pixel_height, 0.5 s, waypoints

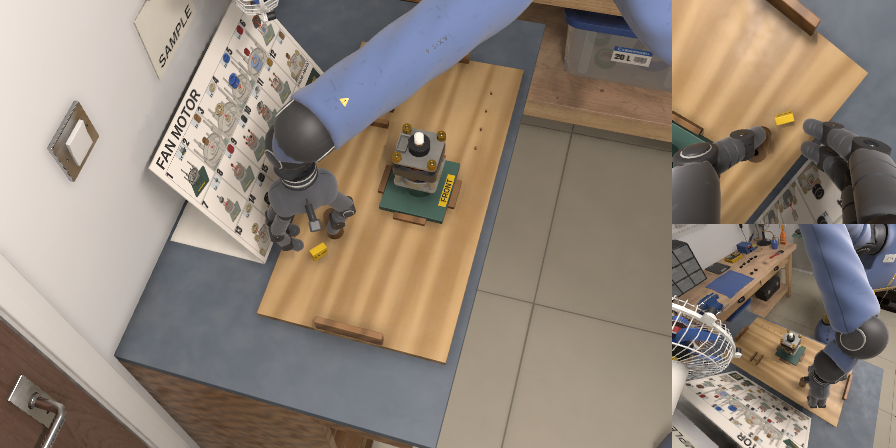R -161 1241 693, 0 100 0, -97 1 -23, 44, tips 0 -34 177, 15 32 178, -15 33 178. Base. Camera 1330, -9 87 49, 100 10 0

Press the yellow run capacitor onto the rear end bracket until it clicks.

R313233078500500501501t500500500i500500500m500500501 B500500500
